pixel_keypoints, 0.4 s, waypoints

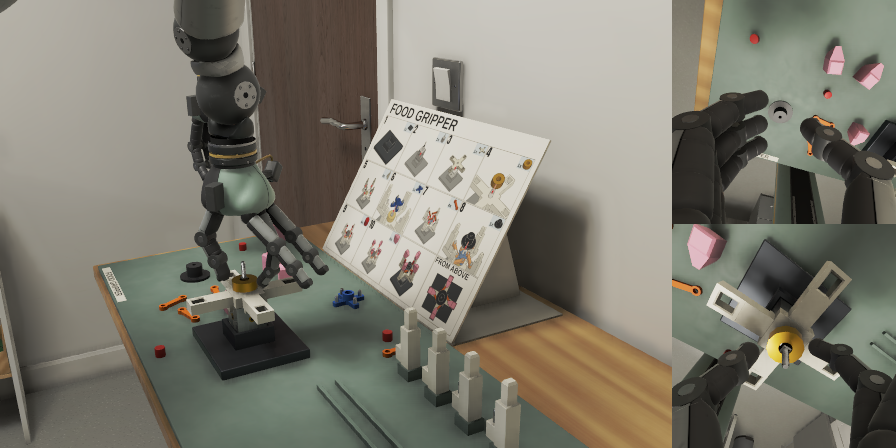R -121 62 955, 3 95 32, 91 10 -40, 42, tips 0 -31 145, 23 103 129, 0 29 147, -23 103 129. L -186 -88 1217, 3 94 33, 66 23 -72, 28, tips 0 24 145, 23 -22 146, 0 -22 146, -23 -21 146. Base. Camera 479, -4 -95 -32

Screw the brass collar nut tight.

R400443502389578485427571520t500505500i500500501m500495500r500500500 L382313500397424498379415501t500500500i500500500m500500500r500500500 B500500500
